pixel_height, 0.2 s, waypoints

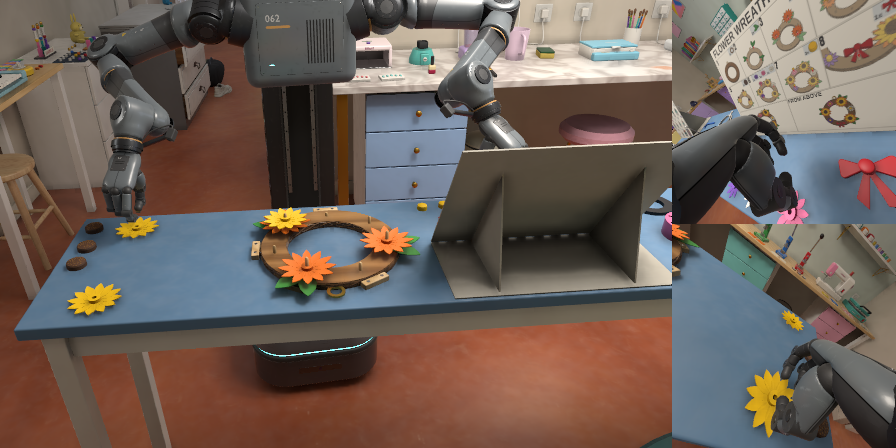R -449 569 1048, 0 100 -1, -12 0 -99, 12, tips 17 27 108, 26 66 109, 6 44 75, -13 40 67. L 344 516 1084, 0 100 0, -70 0 72, 12, tips 17 -26 107, 26 -66 109, 6 -43 75, -13 -41 67. Base. Camera 603, -1 49 87, 100 2 0

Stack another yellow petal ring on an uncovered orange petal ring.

R132216034500500500499t500500499i500500500m500500500r500500500 L498180087500502500501t500500499i500500500m500500499r500500500 B500500500
